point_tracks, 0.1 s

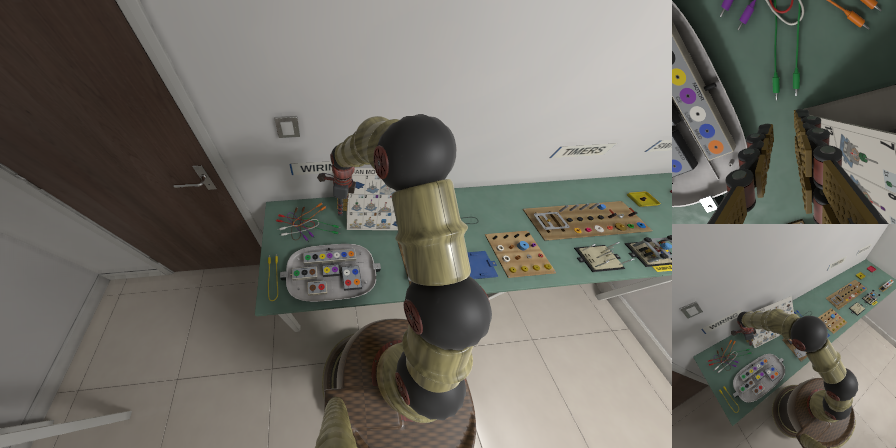R 23 -62 946, -1 55 83, 24 -81 54, 20. Base. Camera 936, 0 -55 -83
0: (341.2, 189.2, 0.846)
1: (339.3, 212.1, 0.935)
2: (341.4, 204.8, 0.956)
base: (0.000, 0.000, 0.000)

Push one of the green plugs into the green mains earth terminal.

0: (340.6, 190.0, 0.852)
1: (338.8, 212.7, 0.942)
2: (340.9, 205.4, 0.963)
